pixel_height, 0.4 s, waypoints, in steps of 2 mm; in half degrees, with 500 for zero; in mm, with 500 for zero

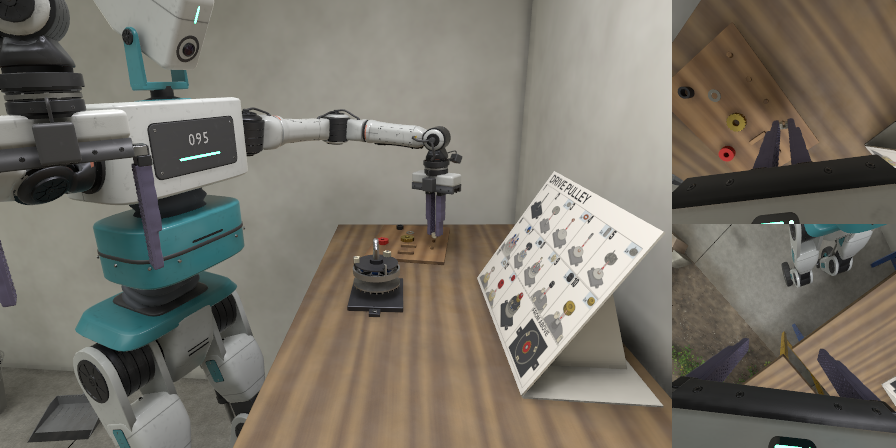R -275 172 419, 0 100 0, 82 0 57, 128. L 264 389 1144, 1 100 0, 71 0 -71, 15. Camera 1273, -1 30 95, 100 5 0

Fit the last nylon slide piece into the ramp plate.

R086272550501500499500 L422232455500566501492
